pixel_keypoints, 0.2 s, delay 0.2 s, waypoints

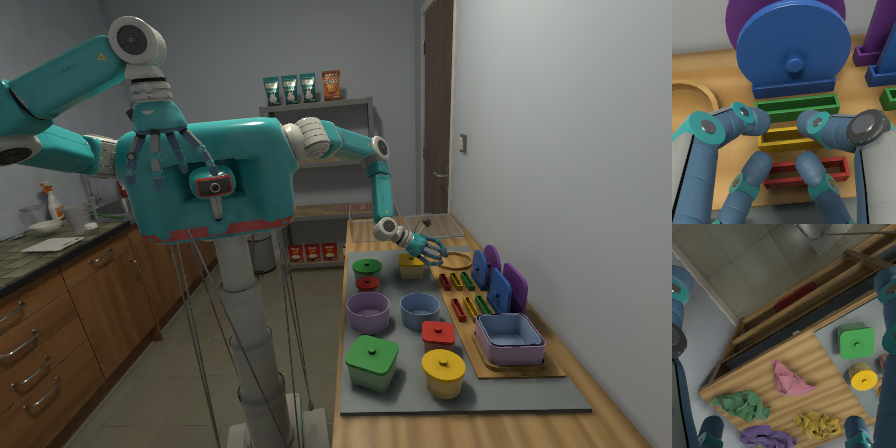R -298 -90 613, 9 94 34, 99 -13 11, 126, tips 0 -73 123, 72 0 123, 0 72 123, -72 0 123. L 358 109 1138, 90 42 7, 20 -28 -94, 27, tips 0 20 123, 20 0 123, 0 -20 123, -20 0 123. Base. Camera 1485, -9 -94 -34

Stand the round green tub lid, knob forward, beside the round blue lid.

R320322499t500500500 L559509500590541503581543511t500501500i500500499m500501500r500500500 B500500500
